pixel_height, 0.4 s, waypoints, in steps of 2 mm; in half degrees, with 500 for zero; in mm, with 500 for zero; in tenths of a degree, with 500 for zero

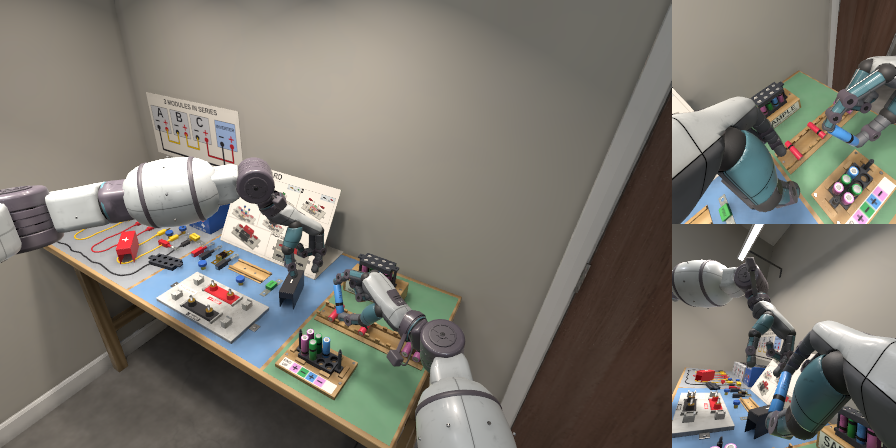R 37 579 652, -68 57 47, -16 -74 65, 39, tips 21 17 153, 22 98 155, 9 56 78. L -57 557 734, 3 95 -31, -77 -18 -62, 25, tips 22 -26 153, 23 -89 155, 8 -54 92. Base. Camera 1622, 2 50 86, 100 -4 0

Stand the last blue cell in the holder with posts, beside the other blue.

R337296524507494500485t500513499i501488499m500500500 L322265545487502494499t500500500i500501500m500500500 B500500500
